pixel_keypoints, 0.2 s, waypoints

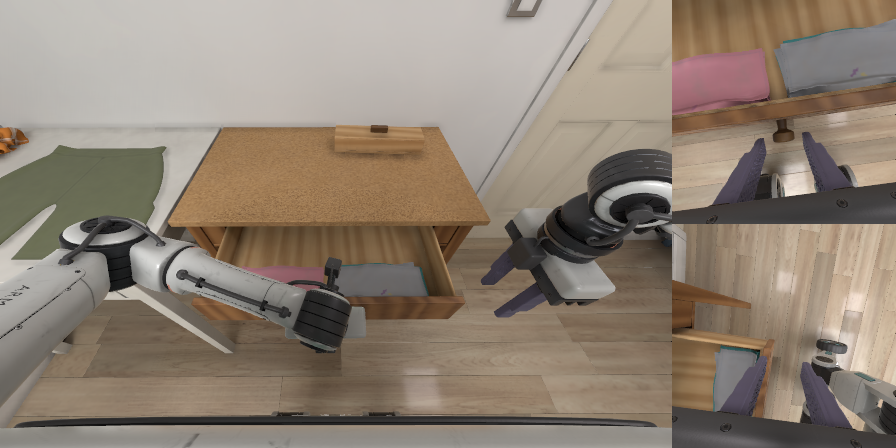R 295 130 434, 0 64 77, 0 77 -64, 50. L -17 228 531, 0 42 91, 100 0 0, 54. Base. Head 0 50. Camera 1300, 0 -64 -77

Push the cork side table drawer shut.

R702555501651579501667633501 L491646541506650533477649533 B500500500 E501500
